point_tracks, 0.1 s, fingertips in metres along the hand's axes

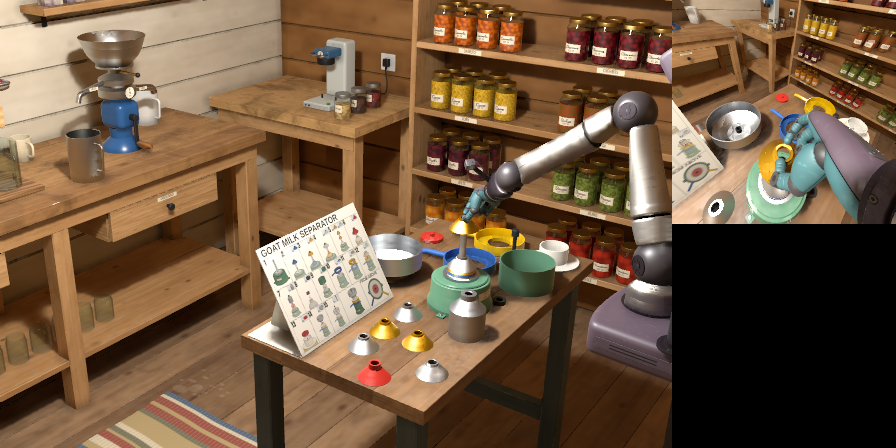R 355 -15 2373, -49 76 43, 20 -38 90, 14, tips 18 26 107, 17 65 108, 6 45 63, -10 43 56, -22 41 51. Base. Camera 1178, 0 -92 -39
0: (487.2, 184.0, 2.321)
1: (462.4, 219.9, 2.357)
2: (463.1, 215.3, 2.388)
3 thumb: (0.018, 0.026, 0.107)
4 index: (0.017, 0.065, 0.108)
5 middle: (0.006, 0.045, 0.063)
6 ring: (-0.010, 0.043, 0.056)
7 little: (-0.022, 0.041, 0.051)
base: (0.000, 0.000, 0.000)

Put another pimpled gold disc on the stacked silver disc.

0: (486.8, 191.9, 2.330)
1: (462.2, 226.6, 2.373)
2: (462.6, 223.8, 2.391)
3 thumb: (0.017, 0.036, 0.102)
4 index: (0.020, 0.052, 0.103)
6 ring: (-0.011, 0.043, 0.056)
7 little: (-0.021, 0.041, 0.051)
